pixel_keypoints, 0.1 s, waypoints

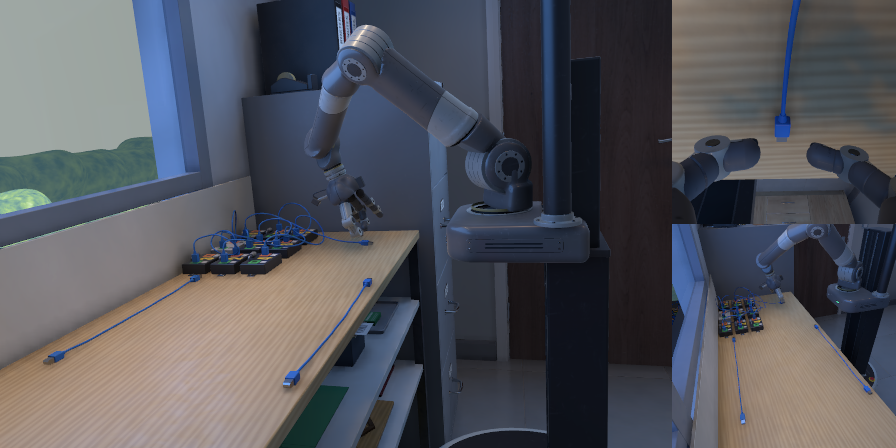R 78 24 1610, 42 90 13, 29 -26 92, 38, tips 0 -32 158, 30 125 157, 0 30 160, -30 125 157. Base. Camera 378, -9 -98 -19

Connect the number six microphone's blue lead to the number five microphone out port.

R509458499524519497529509502t500500500i500500500m500500500r500500500 B500500500
